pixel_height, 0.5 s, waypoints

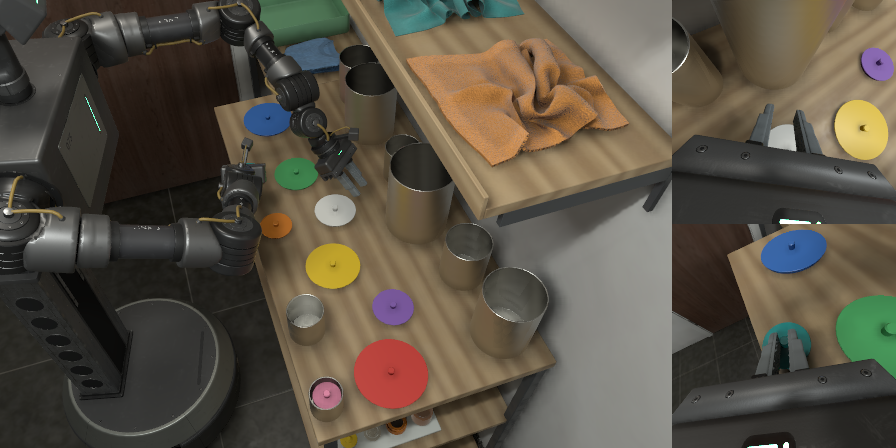R -255 1179 1140, -3 60 80, 100 0 4, 13. L 42 1113 1009, 57 77 -29, -46 0 -89, 29. Camera 1207, -1 78 62, 100 1 0

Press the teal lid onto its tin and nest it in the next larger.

R258192099500545500487 L357186094500500500500
